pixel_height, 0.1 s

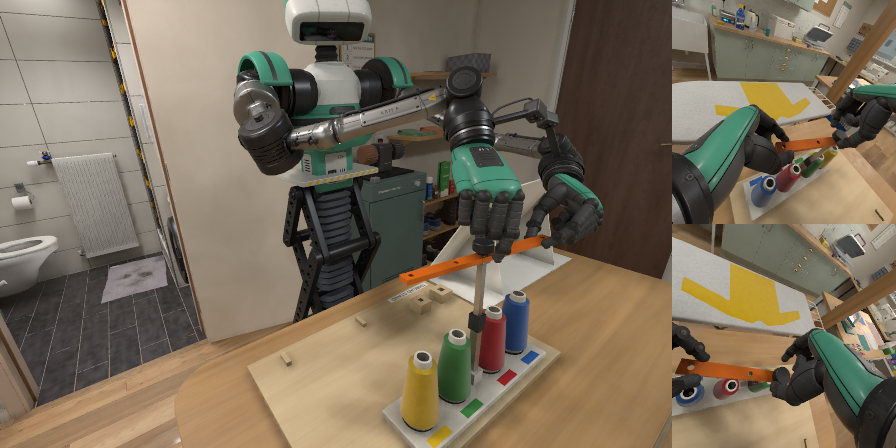R 205 193 405, 0 100 1, 2 1 -100, 22, tips 16 21 124, 15 73 125, 6 42 71, -10 40 63, -21 39 57. L 311 211 457, -75 58 -32, -39 0 92, 4, tips 14 -34 124, 16 -61 126, 7 -45 63, -10 -43 56, -22 -42 51. Base. Camera 464, -2 36 93, 100 5 0

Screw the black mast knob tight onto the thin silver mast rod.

R488243270500447499499t500500500i500499500m500501502r500500502l500500502 L540236253500500500496t501483494i503517494m500500500r500500500l500500500 B500500500
